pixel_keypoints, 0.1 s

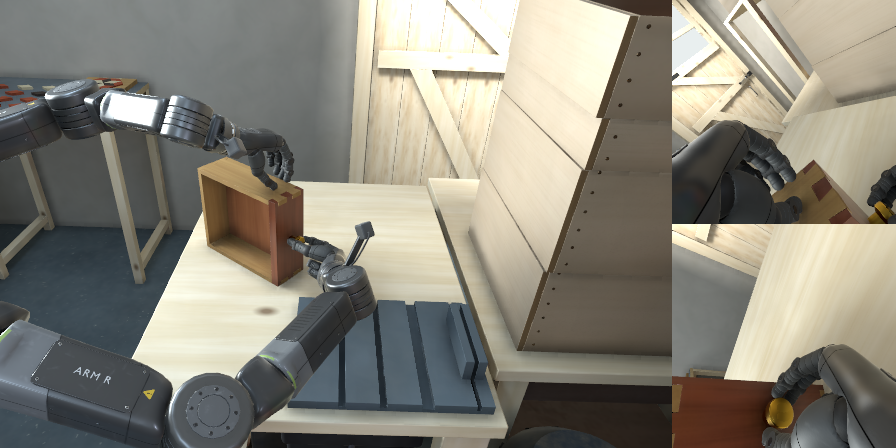R -72 40 953, -79 -35 50, 50 9 86, 29, tips 16 25 124, 24 69 126, 7 70 126, -9 41 58, -22 40 53. L -112 -87 931, 22 69 69, -72 60 -36, 14, tips 15 -33 124, 21 -62 125, 4 -61 125, -13 -62 122, -28 -64 109. Base. Camera 642, 4 -85 -53

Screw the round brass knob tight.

R511565500455537502473521499t501500500i500500500m500500500r500500500l501500500 L422360503435444502450428504t499505501i500500500m500500500r500500500 B500500500
